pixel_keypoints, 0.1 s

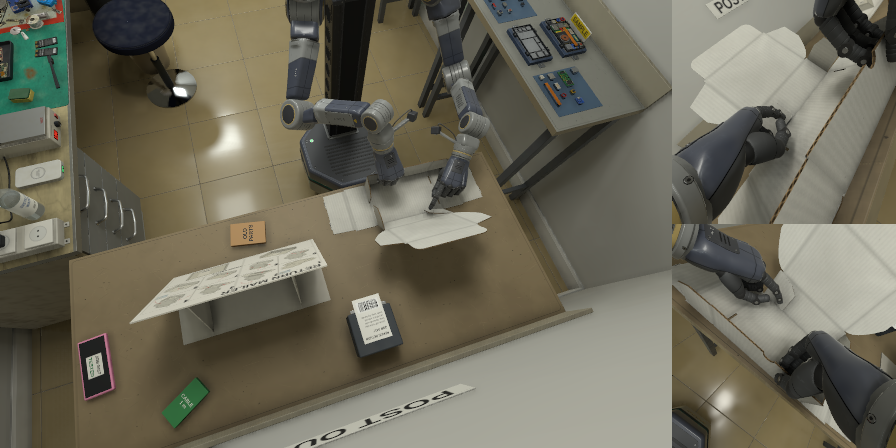R 170 -158 1061, -2 14 99, 46 88 -12, 0, tips 16 40 123, 20 52 124, 4 50 125, -13 46 121, -27 50 110. L 332 -93 1087, -18 62 76, 29 -71 64, 0, tips 33 -78 94, 30 -109 121, 5 -41 64, -10 -37 58, -22 -38 54. Base. Camera 983, 3 -35 -94

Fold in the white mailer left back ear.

R558410508549423507552431508t499533482i500482491m501490495r501497498l500500500 L619406491602446491601452491t500500500i500499500m500500500r500500500l500500500
